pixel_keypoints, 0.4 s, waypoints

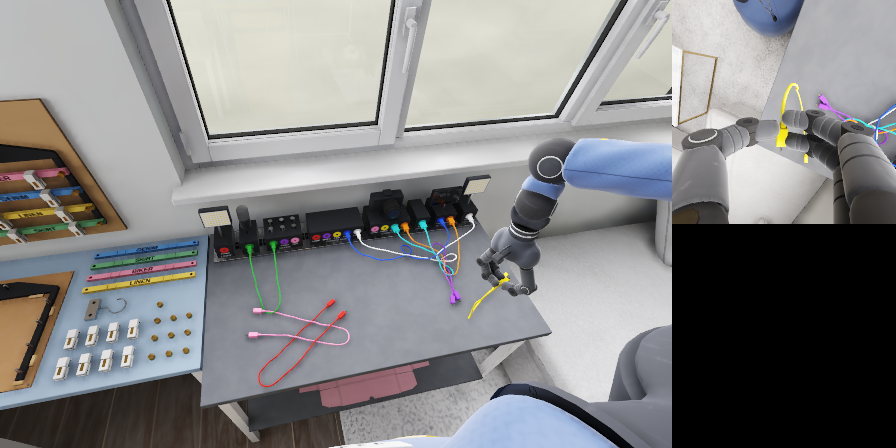R 432 158 863, 3 77 64, -51 -53 67, 3, tips 0 -17 159, 15 7 160, -15 12 160. Base. Head -16 49. Camera 962, 3 -66 -75

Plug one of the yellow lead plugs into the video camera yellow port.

R609518590609566585603564575t500520487i500485490m500483491 B500500500
